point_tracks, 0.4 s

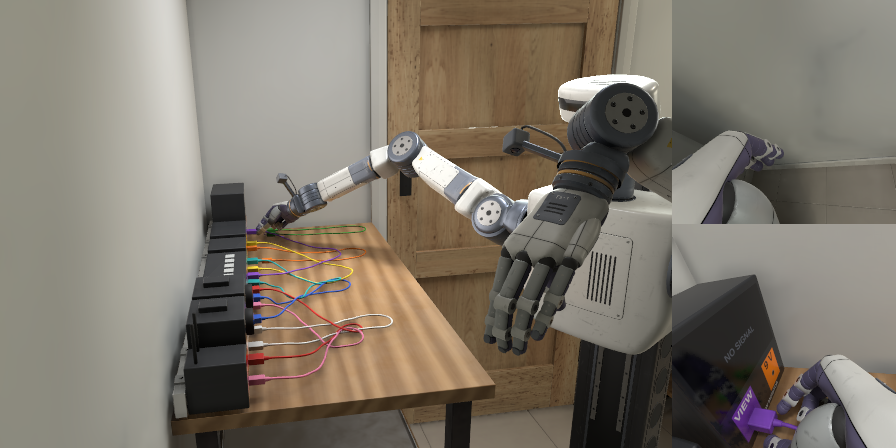R -236 16 1739, -73 68 9, -16 -29 94, 12, tips 15 27 124, 15 65 126, 6 44 73, -10 41 64, -21 40 57. L 206 99 600, 2 96 29, 77 -20 61, 96, tips 15 12 123, 21 -106 124, 4 -106 125, -13 -107 122, -28 -104 102. Base. Camera 551, -2 -96 -29
0: (286.8, 201.6, 1.729)
1: (258.9, 229.6, 1.724)
2: (258.6, 226.5, 1.754)
3: (0.015, 0.027, 0.124)
4: (0.015, 0.065, 0.126)
5: (0.006, 0.044, 0.073)
6: (-0.010, 0.041, 0.064)
7: (-0.021, 0.040, 0.057)
10: (537.0, 207.4, 0.565)
11: (556.7, 300.1, 0.635)
12: (495.8, 333.3, 0.565)
13: (0.015, 0.012, 0.123)
14: (0.021, -0.106, 0.124)
15: (0.004, -0.106, 0.125)
16: (-0.013, -0.107, 0.122)
17: (-0.028, -0.104, 0.102)
base: (0.000, 0.000, 0.000)

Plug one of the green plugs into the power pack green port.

0: (291.5, 197.5, 1.729)
1: (263.8, 225.9, 1.720)
2: (263.3, 222.1, 1.758)
3: (0.015, 0.022, 0.124)
4: (0.015, 0.071, 0.125)
5: (0.006, 0.044, 0.074)
6: (-0.010, 0.041, 0.066)
7: (-0.022, 0.039, 0.059)
10: (536.6, 207.2, 0.566)
11: (556.4, 299.9, 0.636)
12: (495.5, 333.0, 0.565)
